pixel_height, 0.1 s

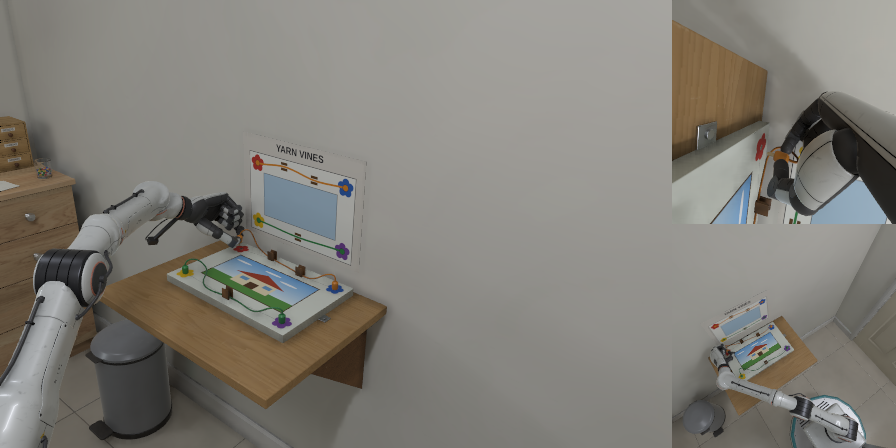R -243 630 1336, 83 56 -2, 5 -4 100, 3, tips 26 48 155, 26 81 157, 9 64 90, -14 61 80, -31 59 72. Base. Camera 690, 2 39 92, 100 -4 0

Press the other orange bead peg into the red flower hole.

R244238055500497497497t500505498i501495497m500500500r500500499l501500499 B500500500
